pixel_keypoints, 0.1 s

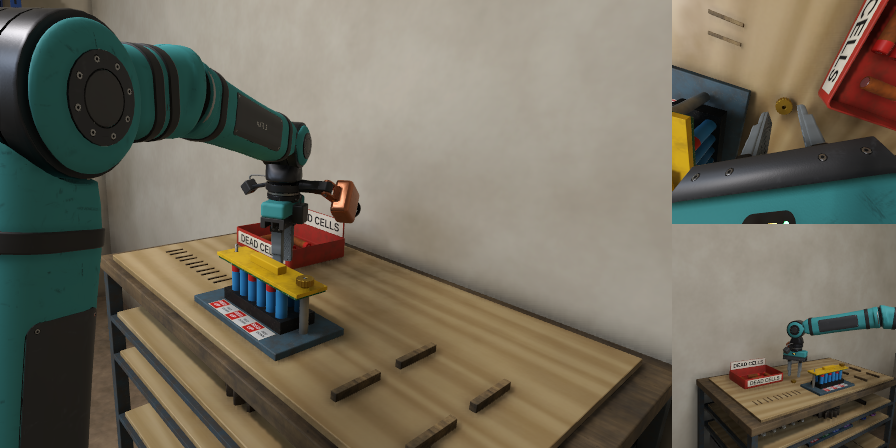R -106 68 955, -5 97 26, 28 -23 93, 37. Base. Camera 377, 5 -96 -26

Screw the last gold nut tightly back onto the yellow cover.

R447467502440562503451549502 B500500500
